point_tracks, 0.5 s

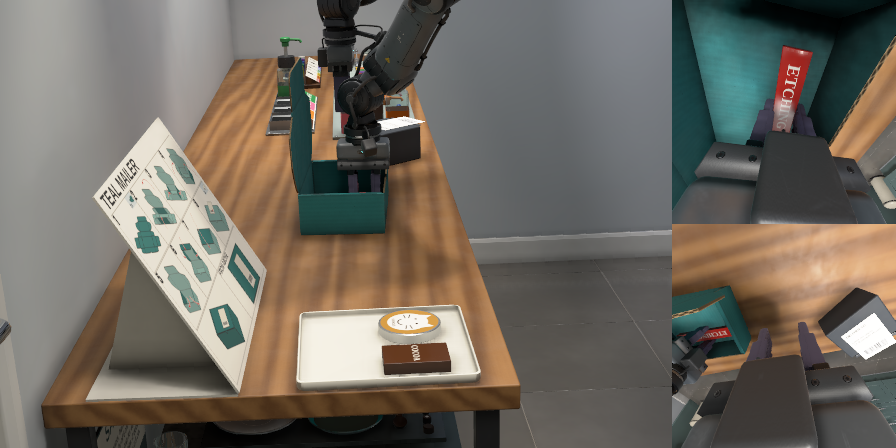R 14 -247 2134, 4 95 32, 7 -32 95, 40. L 55 -37 1954, 5 95 32, 100 -2 -9, 29. Base. Camera 607, -5 -95 -32
0: (339.5, 43.6, 2.096)
1: (341.1, 105.5, 2.106)
2: (342.8, 99.3, 2.163)
10: (361.9, 140.8, 1.916)
11: (377.4, 202.8, 1.952)
12: (351.3, 203.3, 1.957)
base: (0.000, 0.000, 0.000)

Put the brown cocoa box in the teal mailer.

0: (339.6, 43.6, 2.096)
1: (341.2, 105.5, 2.106)
2: (342.9, 99.4, 2.163)
10: (361.9, 141.1, 1.917)
11: (380.6, 202.9, 1.952)
12: (348.1, 203.6, 1.958)
